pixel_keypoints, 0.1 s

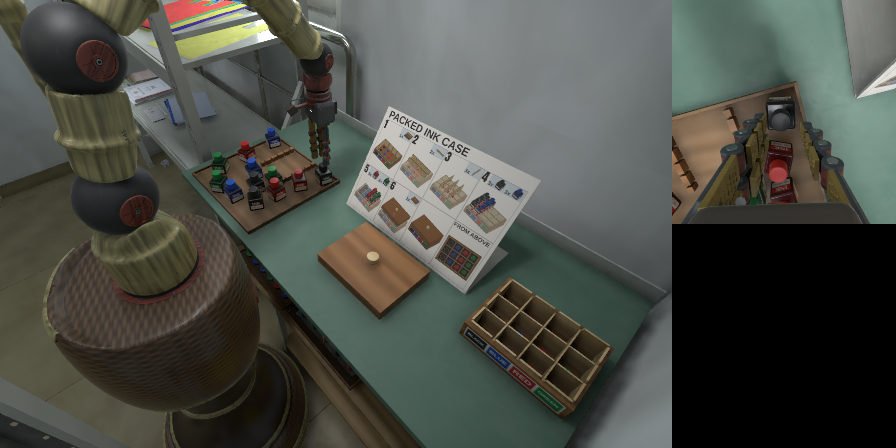R -42 -206 1045, 2 71 71, 47 62 -63, 38. Base. Camera 715, -2 -70 -72

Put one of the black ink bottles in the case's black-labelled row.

R483339505480386505489401505 B500500500
